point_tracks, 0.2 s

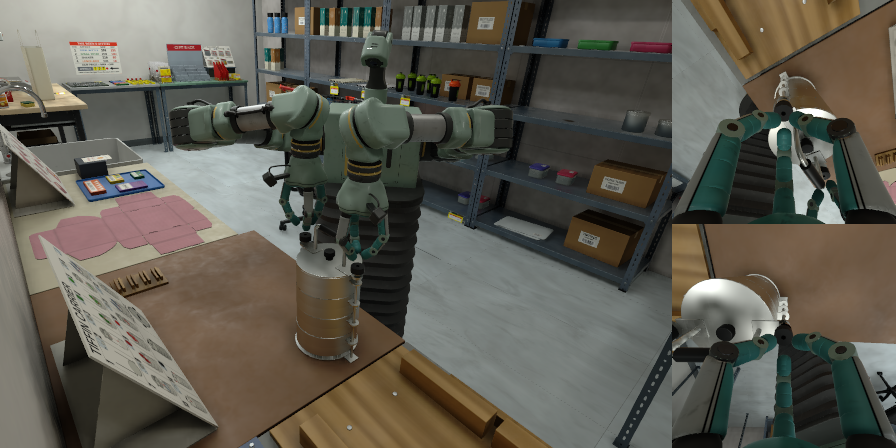R -68 -7 873, -4 90 43, -22 -43 87, 21, tips 0 -18 146, 17 10 146, -16 9 147. L 43 52 760, -4 90 44, -74 27 -62, 11, tips 0 15 146, 11 -6 145, -11 -6 145. Base. Camera 1499, 4 -90 -43
0: (304.3, 167.4, 0.821)
1: (305.5, 223.8, 0.856)
2: (302.6, 215.9, 0.891)
3: (0.000, -0.018, 0.146)
4: (0.017, 0.010, 0.146)
5: (-0.016, 0.009, 0.147)
10: (361.7, 191.6, 0.708)
11: (351.8, 252.7, 0.751)
12: (363.3, 247.6, 0.770)
13: (0.000, 0.015, 0.146)
14: (0.011, -0.006, 0.145)
15: (-0.011, -0.006, 0.145)
base: (0.000, 0.000, 0.000)

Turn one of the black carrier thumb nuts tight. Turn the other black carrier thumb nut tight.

0: (304.5, 169.4, 0.823)
1: (305.4, 224.6, 0.862)
2: (303.1, 218.7, 0.889)
3: (0.000, -0.016, 0.145)
4: (0.015, 0.009, 0.145)
5: (-0.013, 0.007, 0.146)
10: (361.9, 193.6, 0.709)
11: (350.2, 255.2, 0.749)
12: (364.3, 248.7, 0.774)
13: (0.000, 0.018, 0.147)
14: (0.015, -0.008, 0.147)
15: (-0.015, -0.008, 0.147)
